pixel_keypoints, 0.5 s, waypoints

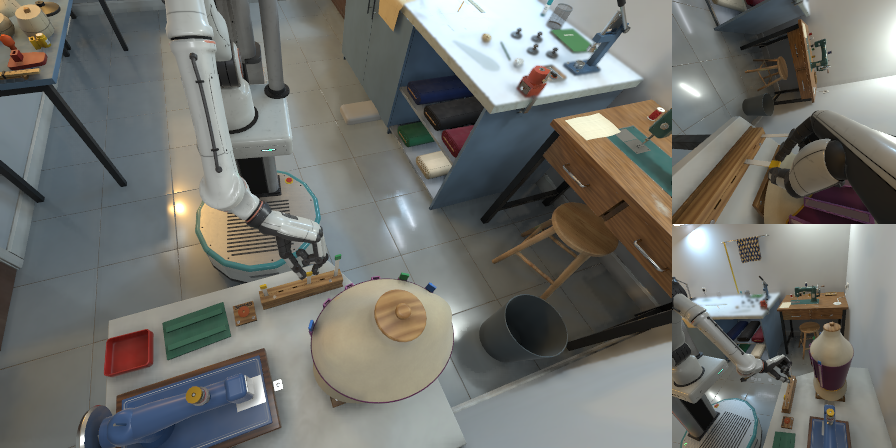R -73 123 808, 18 92 35, 93 -27 24, 0, tips 30 53 177, 30 87 178, 9 62 106, -14 57 94, -30 54 89. Camera 881, 7 -53 -84

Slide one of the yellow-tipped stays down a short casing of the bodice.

R485438285489525284495523282t501505498i500495499m500500500r500500500l500500500
